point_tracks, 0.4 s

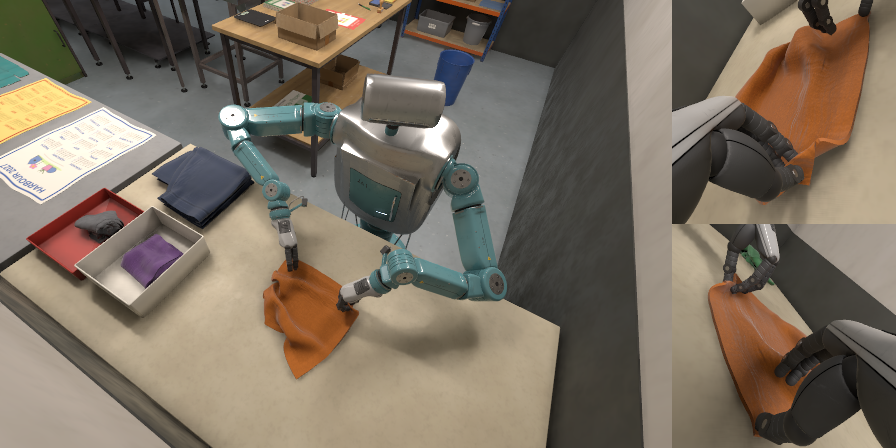R -139 116 987, 2 85 52, 25 50 -83, 43, tips 15 19 124, 21 76 125, 4 77 125. L 42 231 914, -9 62 78, 96 -16 23, 1, tips 18 -42 123, 22 -59 126, 4 -57 125. Base. Camera 1684, 7 -61 -79
0: (287.1, 227.8, 0.924)
1: (289.6, 254.2, 1.013)
2: (292.2, 266.2, 0.961)
3: (0.015, 0.019, 0.124)
4: (0.021, 0.076, 0.125)
5: (0.004, 0.077, 0.125)
10: (354.9, 283.3, 0.820)
11: (352.8, 301.7, 0.916)
12: (345.9, 303.3, 0.912)
13: (0.018, -0.042, 0.123)
14: (0.022, -0.059, 0.126)
15: (0.004, -0.057, 0.125)
base: (0.000, 0.000, 0.000)

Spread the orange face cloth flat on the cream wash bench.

0: (288.3, 237.6, 0.907)
1: (289.4, 254.3, 1.016)
2: (292.7, 271.3, 0.971)
3: (0.015, 0.014, 0.125)
4: (0.021, 0.077, 0.126)
5: (0.004, 0.077, 0.126)
10: (354.9, 283.5, 0.820)
11: (352.6, 301.9, 0.916)
12: (346.0, 303.4, 0.912)
13: (0.017, -0.059, 0.115)
14: (0.020, -0.043, 0.120)
15: (0.004, -0.051, 0.122)
